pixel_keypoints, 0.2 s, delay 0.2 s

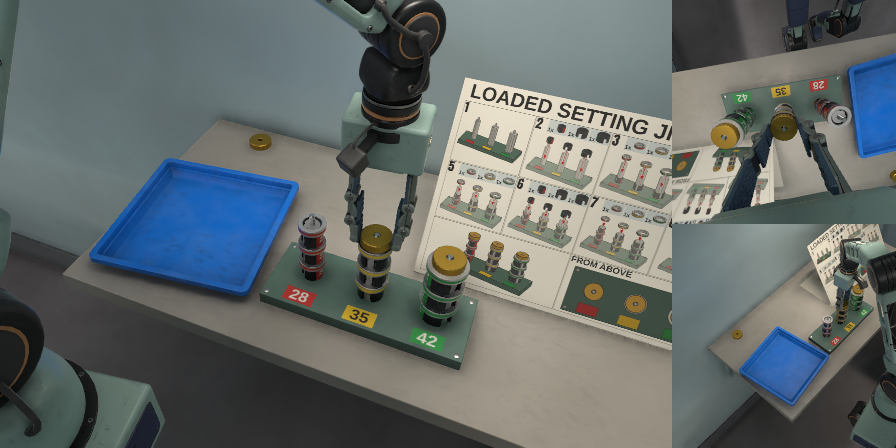R 55 7 714, -2 71 70, -96 -21 18, 43. Base. Camera 653, 2 -72 -70

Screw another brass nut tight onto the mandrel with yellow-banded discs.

R546398500561529481518484520 B500500500
